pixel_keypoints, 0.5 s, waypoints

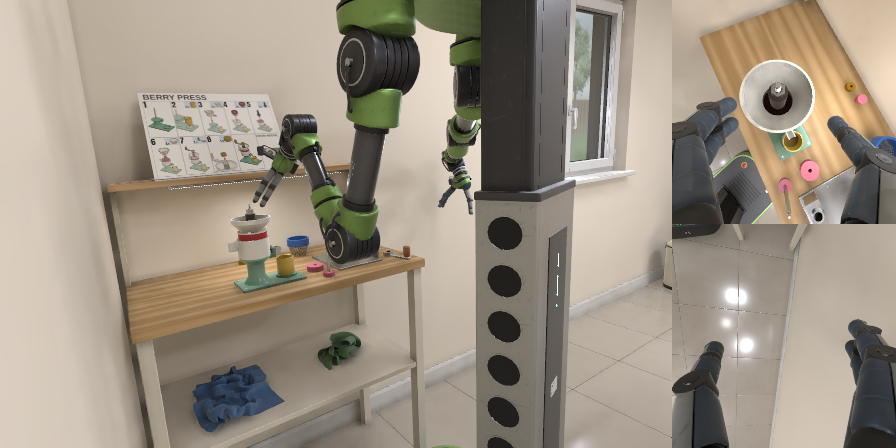R 539 -73 1732, -15 97 19, -67 -24 70, 126, tips 0 -75 146, 12 74 147, -12 74 147. L -209 -78 1126, -51 84 17, 1 -19 98, 95, tips 0 56 146, 12 -56 147, -12 -57 147. Base. Camera 1255, -7 -98 -18

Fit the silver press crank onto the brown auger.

R623435500633479500604469500 L493419530475465520468469561t500477500i500522500m500521500 B500500500
